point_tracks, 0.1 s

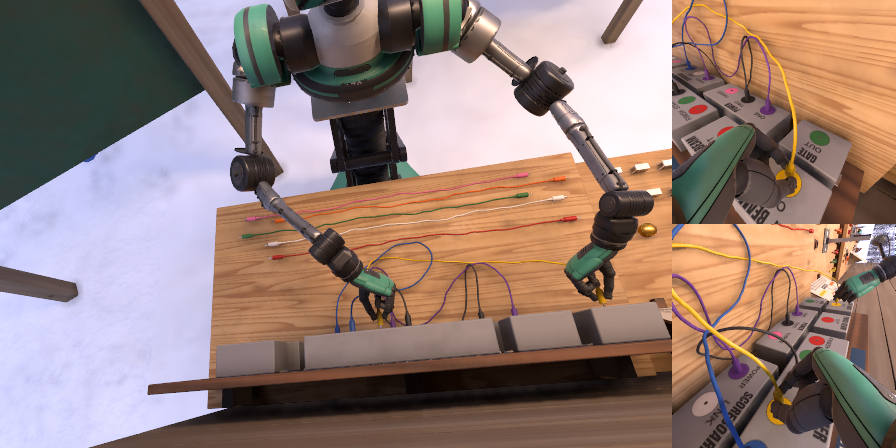R 103 214 832, 10 94 31, 99 -13 6, 2, tips 16 34 124, 16 59 126, 7 45 64, -10 43 57, -22 41 51. L 573 153 764, 50 85 15, 70 -30 -65, 2, tips 15 -35 124, 16 -59 126, 7 -45 63, -10 -43 56, -22 -42 51. Base. Camera 1021, -18 -35 -92
0: (375.0, 267.7, 0.794)
1: (373.8, 314.4, 0.831)
2: (383.1, 313.0, 0.832)
3: (0.016, 0.034, 0.124)
4: (0.016, 0.059, 0.126)
5: (0.007, 0.045, 0.064)
6: (-0.010, 0.043, 0.057)
7: (-0.022, 0.041, 0.051)
10: (576.6, 247.2, 0.746)
11: (605.1, 292.9, 0.757)
12: (593.0, 294.6, 0.771)
13: (0.015, -0.035, 0.124)
14: (0.016, -0.059, 0.126)
15: (0.007, -0.045, 0.063)
16: (-0.010, -0.043, 0.056)
17: (-0.022, -0.042, 0.051)
base: (0.000, 0.000, 0.000)

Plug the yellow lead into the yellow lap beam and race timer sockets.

0: (375.2, 269.2, 0.793)
1: (374.5, 315.9, 0.830)
2: (382.8, 314.7, 0.831)
3: (0.016, 0.042, 0.122)
4: (0.017, 0.051, 0.123)
5: (0.006, 0.045, 0.064)
7: (-0.022, 0.041, 0.052)
10: (576.8, 248.2, 0.746)
11: (604.8, 294.0, 0.757)
12: (593.8, 295.6, 0.770)
13: (0.016, -0.044, 0.122)
14: (0.018, -0.050, 0.123)
16: (-0.011, -0.042, 0.057)
